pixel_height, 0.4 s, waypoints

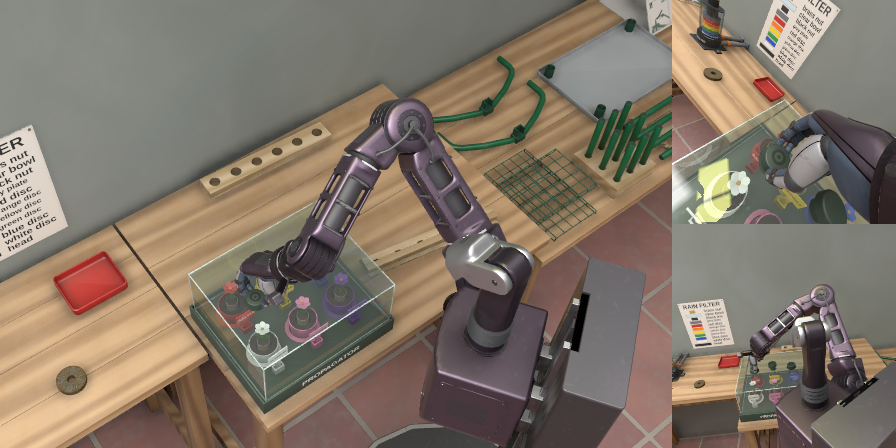R -102 1336 839, -9 99 -10, -79 -1 61, 28, tips 13 18 104, 20 58 106, 5 58 105, -9 36 47, -19 35 42. Base. Camera 1511, 2 80 60, 100 -3 0

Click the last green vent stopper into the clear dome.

R255300157500500499485t501523494i498486496m500490497r500500500l500500500 B500500500
